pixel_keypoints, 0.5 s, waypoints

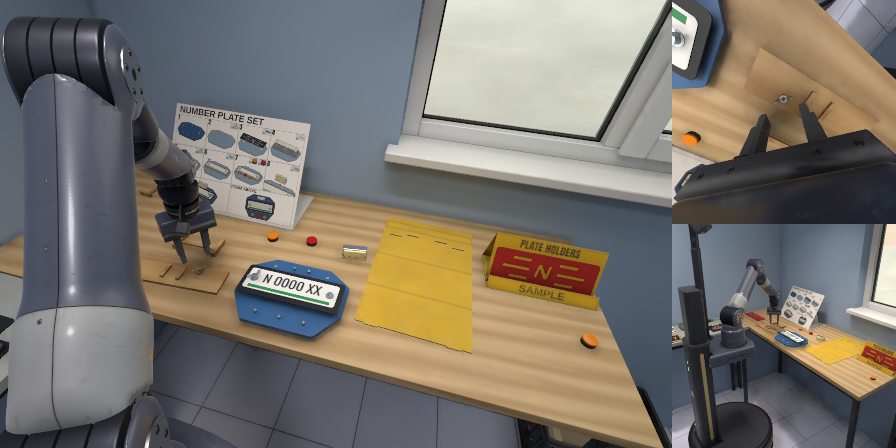R -329 68 814, -6 79 61, -81 32 -49, 44. Base. Camera 1426, 5 -80 -60

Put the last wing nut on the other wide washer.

R353503520376555517349569518 B500500500
